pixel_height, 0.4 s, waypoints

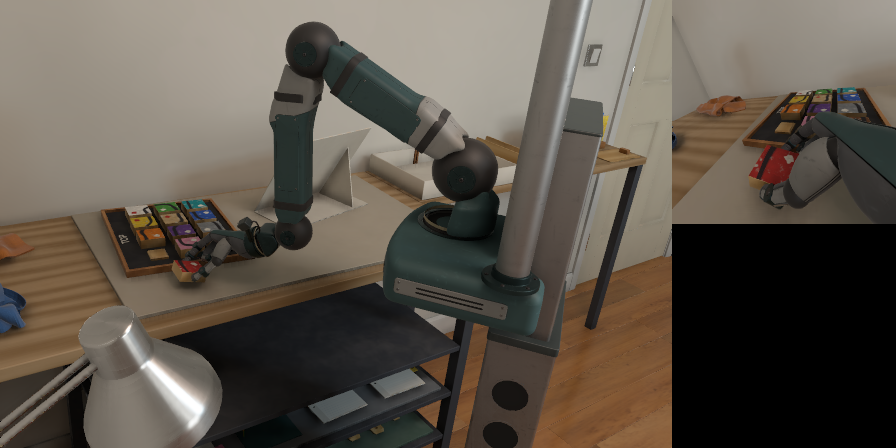R -247 662 1199, -70 62 -35, -47 -4 88, 32, tips 15 15 124, 15 80 125, 7 44 63. Base. Camera 708, 3 41 91, 100 -8 0

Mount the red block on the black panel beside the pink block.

R170241072506503490485t500511499i500489499m500500500 B500500500
